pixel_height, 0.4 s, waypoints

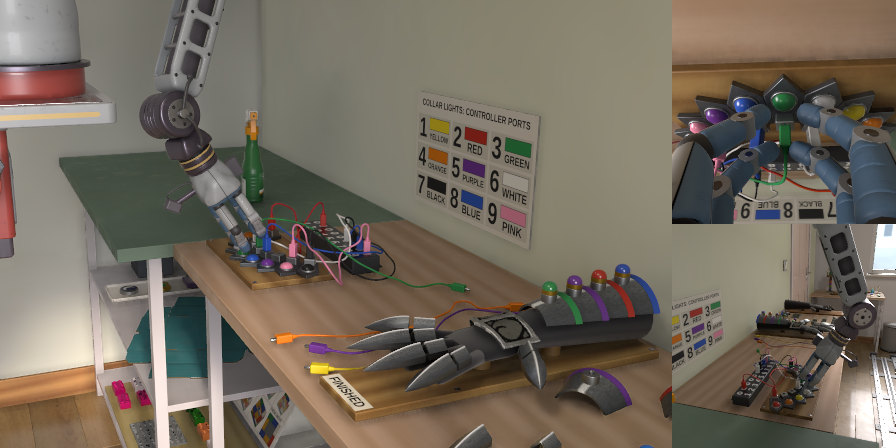R -146 401 1377, 47 86 21, -40 0 92, 22, tips 18 -18 146, 18 19 146, -18 12 145, -18 -12 145. Base. Camera 451, 0 26 96, 100 -1 0

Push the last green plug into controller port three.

R244223073500500501495t500502500i500497500m500504502r500496501 B500499500
